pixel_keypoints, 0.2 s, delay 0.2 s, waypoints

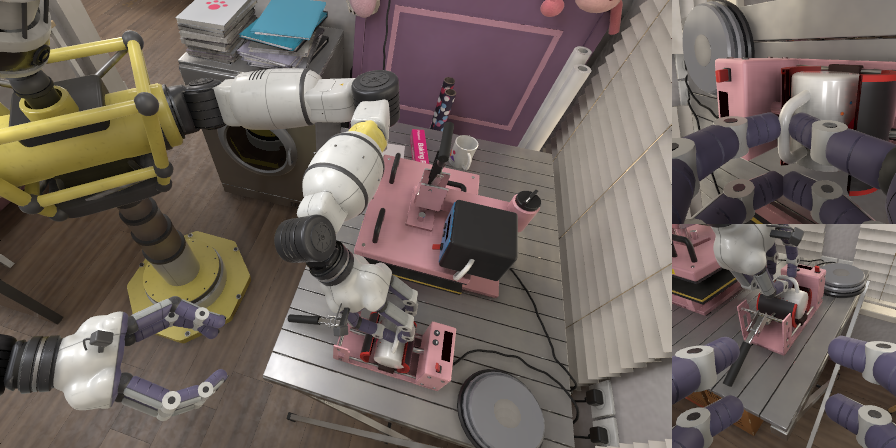R -242 250 686, 86 12 49, 21 80 -56, 78, tips 30 -52 234, 29 52 234, -29 52 234, -29 -52 234. L 144 231 824, 59 60 53, -75 18 64, 4, tips 30 15 234, 29 -14 234, -29 -10 233, -29 9 233. Camera 949, 2 -58 -82

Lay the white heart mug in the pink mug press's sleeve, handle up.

R305698499375653502375733498t500499500i500500500m500501501r500500500 L534609503558645501565645507t500474487i500536481m500531483r500468482
